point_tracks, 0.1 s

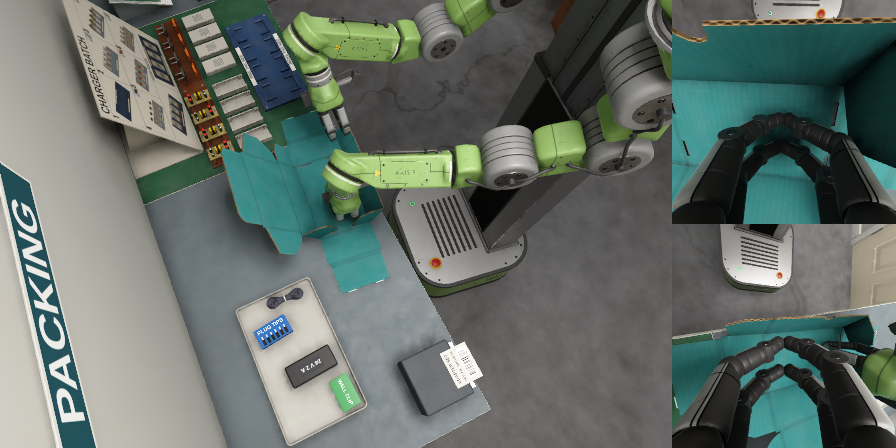R 4 -227 1112, 26 63 74, 31 67 -68, 0, tips 18 -6 147, 18 7 147, -18 6 147, -18 -7 147. L 13 -44 1140, -2 24 97, 33 92 -22, 0, tips 19 5 145, 18 -6 146, -18 -8 146, -18 3 145. Base. Camera 1886, -2 -36 -93
0: (322.8, 90.0, 1.023)
1: (335.2, 128.8, 1.119)
2: (337.7, 133.1, 1.105)
3: (0.018, -0.006, 0.147)
4: (0.018, 0.007, 0.147)
5: (-0.018, 0.006, 0.147)
6: (-0.018, -0.007, 0.147)
10: (342.0, 190.9, 1.023)
11: (341.5, 209.4, 1.137)
12: (338.9, 202.2, 1.142)
13: (0.019, 0.005, 0.145)
14: (0.018, -0.006, 0.146)
15: (-0.018, -0.008, 0.146)
16: (-0.018, 0.003, 0.145)
base: (0.000, 0.000, 0.000)

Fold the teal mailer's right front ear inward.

0: (327.0, 77.8, 1.058)
1: (345.0, 117.5, 1.143)
2: (347.7, 120.6, 1.127)
3: (0.018, -0.002, 0.145)
4: (0.018, -0.001, 0.145)
5: (-0.018, 0.000, 0.144)
6: (-0.018, -0.002, 0.144)
10: (341.9, 192.4, 1.034)
11: (341.6, 210.5, 1.148)
12: (339.0, 203.4, 1.152)
13: (0.018, -0.021, 0.128)
14: (0.018, 0.032, 0.117)
15: (-0.018, 0.030, 0.119)
16: (-0.018, -0.033, 0.118)
base: (0.000, 0.000, -0.001)
